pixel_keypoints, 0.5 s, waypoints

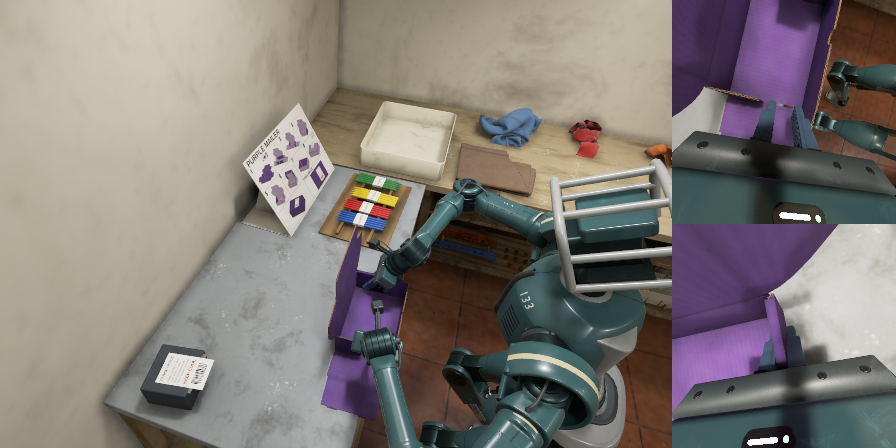R 96 180 1268, -53 51 68, 28 -65 71, 9. L 100 304 1044, 7 30 95, 97 22 -14, 23. Base. Camera 1803, 3 -73 -69

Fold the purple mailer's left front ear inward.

R556565504530593507531587502 L564752472567730481558727478 B500500500
